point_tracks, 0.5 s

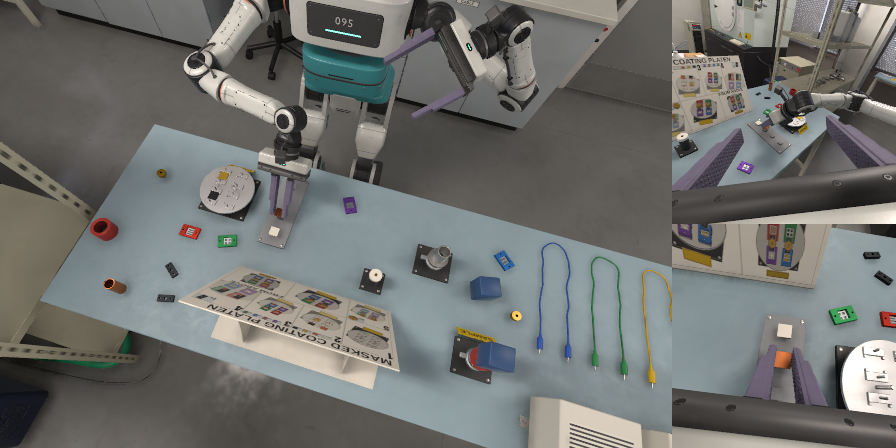R -159 -36 949, -20 83 52, -96 -28 8, 24. L 151 -308 765, -88 44 15, -45 -90 1, 128. Base. Camera 910, 4 -40 -92
0: (283.1, 171.0, 0.887)
1: (285.2, 212.3, 0.947)
2: (270.5, 207.9, 0.951)
10: (452.0, 58.5, 0.747)
11: (387.3, 56.7, 0.766)
12: (416.8, 115.3, 0.764)
base: (0.000, 0.000, 0.000)

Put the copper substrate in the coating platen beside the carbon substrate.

0: (243.4, 152.1, 0.842)
1: (244.2, 195.5, 0.904)
2: (237.2, 193.4, 0.906)
